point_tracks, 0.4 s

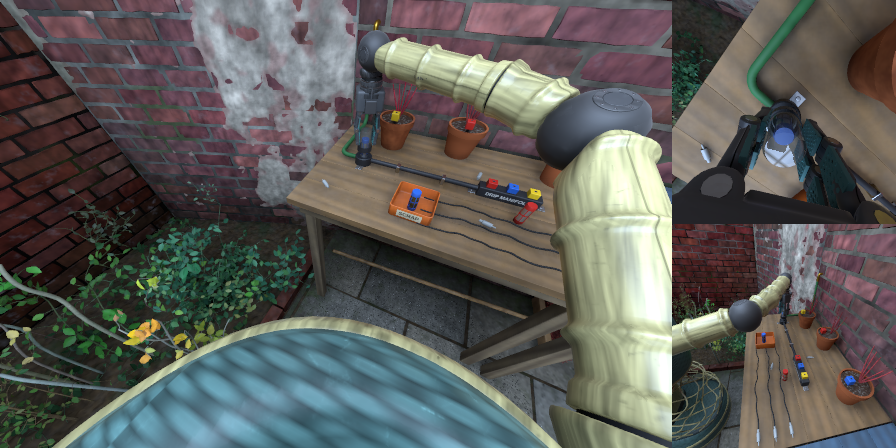R 100 -295 756, 0 65 76, 100 0 -1, 42. Camera 479, 0 -65 -76
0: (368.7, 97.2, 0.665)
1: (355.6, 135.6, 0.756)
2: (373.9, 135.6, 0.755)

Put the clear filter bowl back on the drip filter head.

0: (368.3, 100.7, 0.672)
1: (357.4, 136.6, 0.771)
2: (371.5, 140.1, 0.755)
